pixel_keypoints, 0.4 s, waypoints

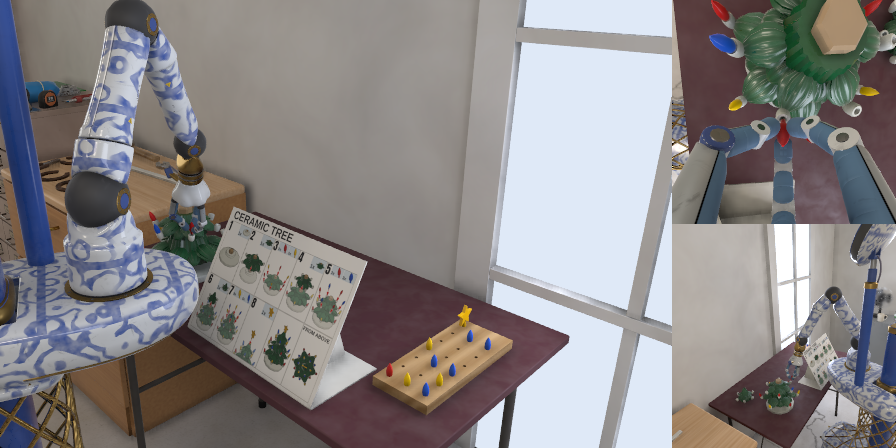R -369 4 1606, -13 76 64, 95 -9 30, 9, tips 0 -13 146, 10 6 147, -11 6 146. Base. Camera 1514, 1 -93 -37

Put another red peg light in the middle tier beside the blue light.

R355452505352507506360506504t500507497i493495496m506496497 B500500500
